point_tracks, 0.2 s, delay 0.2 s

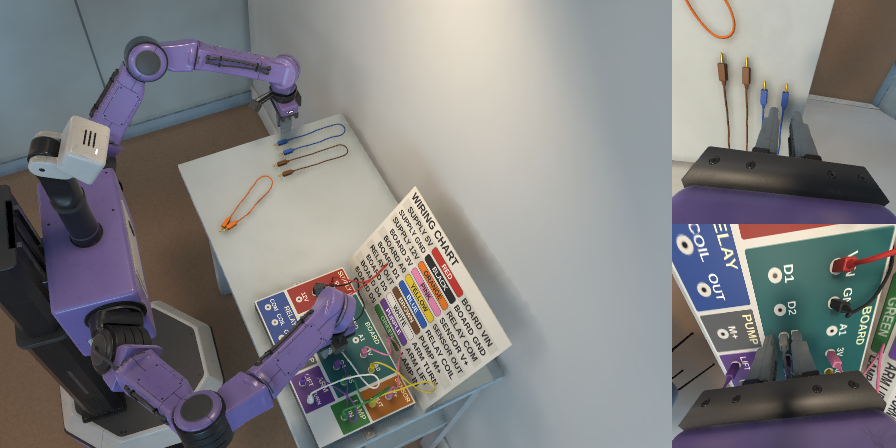R -15 285 1468, -5 53 84, 88 -38 30, 24. L -147 -276 1791, -6 53 85, -41 -79 46, 18. Base. Camera 1454, 6 -53 -84
0: (331.1, 325.9, 1.366)
1: (320.3, 350.9, 1.461)
2: (337.0, 342.5, 1.474)
10: (282.6, 94.8, 1.690)
11: (280.3, 119.9, 1.800)
12: (285.4, 129.6, 1.783)
base: (0.000, 0.000, 0.000)

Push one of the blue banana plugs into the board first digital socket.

0: (331.0, 326.0, 1.366)
1: (320.5, 350.8, 1.461)
2: (336.7, 342.7, 1.474)
10: (275.4, 111.7, 1.732)
11: (273.3, 135.2, 1.842)
12: (278.8, 144.7, 1.825)
